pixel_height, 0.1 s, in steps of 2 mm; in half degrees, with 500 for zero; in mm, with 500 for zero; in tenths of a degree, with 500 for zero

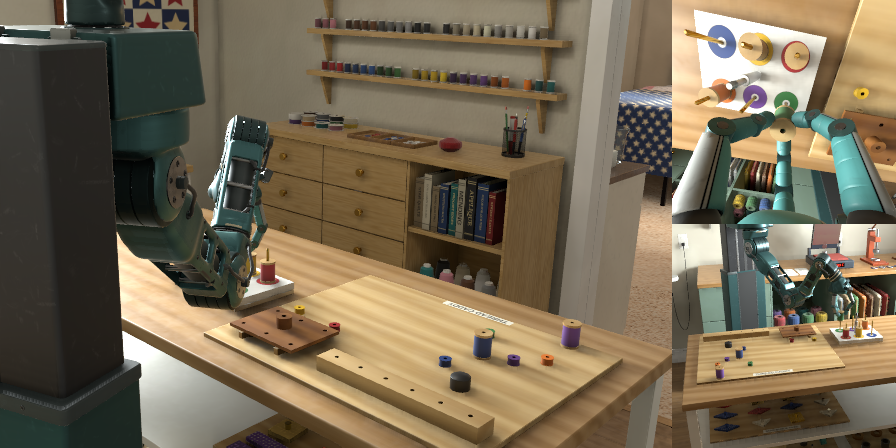R -181 447 1405, -1 100 9, 43 8 -90, 25, tips 0 -21 152, 17 10 152, -18 11 152. Base. Camera 1404, 1 27 96, 100 -2 0

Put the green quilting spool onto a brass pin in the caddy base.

R235257467500500500485t500511496i490493495m512490494 B500500500
